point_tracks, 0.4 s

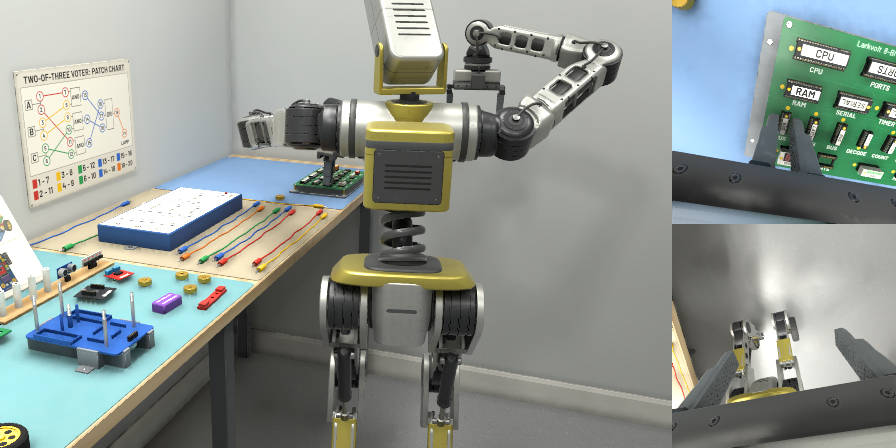R 346 -265 1745, -1 95 30, 100 3 -7, 110. L -24 -129 2040, -10 94 33, 32 -28 91, 14. Base. Camera 536, 2 -95 -30
0: (476.1, 68.8, 1.709)
1: (446.5, 116.9, 1.750)
2: (498.7, 118.1, 1.741)
10: (331.1, 139.3, 2.000)
11: (328.8, 177.9, 2.056)
12: (325.0, 180.5, 2.025)
base: (0.000, 0.000, 0.000)

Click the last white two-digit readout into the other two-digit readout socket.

0: (476.1, 68.8, 1.709)
1: (446.5, 116.9, 1.750)
2: (498.7, 118.2, 1.741)
10: (318.7, 126.2, 1.977)
11: (316.6, 165.0, 2.040)
12: (313.0, 169.0, 1.990)
